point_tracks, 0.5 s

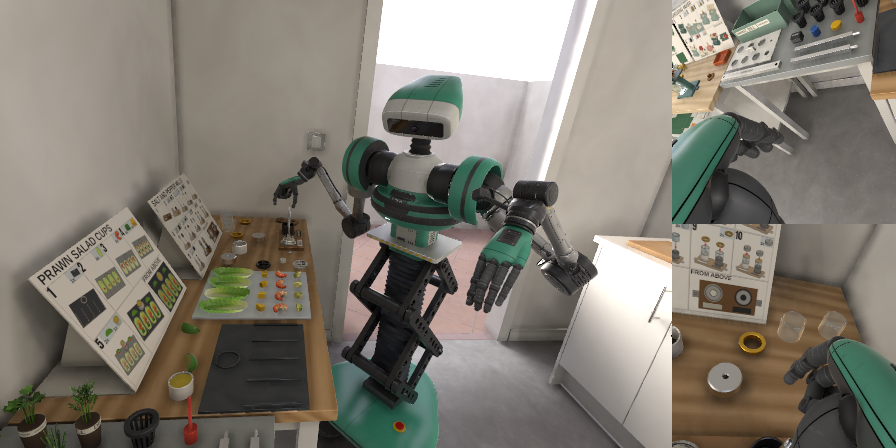R -227 -89 1553, -17 98 -4, -97 -16 17, 46, tips 15 5 124, 15 88 125, 6 44 74, -10 40 65, -22 39 58. L 299 135 709, -10 94 33, 68 -18 71, 96, tips 15 12 123, 21 -106 124, 4 -106 125, -13 -107 122, -28 -104 102. Base. Camera 1397, 10 -94 -33
0: (288.1, 175.9, 1.557)
1: (290.5, 203.9, 1.547)
2: (276.1, 201.6, 1.559)
3: (0.015, 0.005, 0.124)
4: (0.015, 0.088, 0.125)
5: (0.006, 0.044, 0.074)
6: (-0.010, 0.040, 0.065)
7: (-0.022, 0.039, 0.058)
10: (498.8, 234.7, 0.670)
11: (494.4, 281.7, 0.750)
12: (472.3, 300.0, 0.668)
13: (0.015, 0.012, 0.123)
14: (0.021, -0.106, 0.124)
15: (0.004, -0.106, 0.125)
16: (-0.013, -0.107, 0.122)
17: (-0.028, -0.104, 0.102)
base: (0.000, 0.000, 0.000)

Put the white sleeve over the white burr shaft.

0: (268.8, 187.7, 1.473)
1: (268.2, 217.4, 1.458)
2: (254.9, 213.9, 1.482)
4: (0.015, 0.089, 0.125)
5: (0.007, 0.044, 0.074)
6: (-0.010, 0.040, 0.066)
7: (-0.021, 0.039, 0.059)
10: (498.7, 235.1, 0.669)
11: (494.2, 282.1, 0.750)
12: (472.1, 300.5, 0.668)
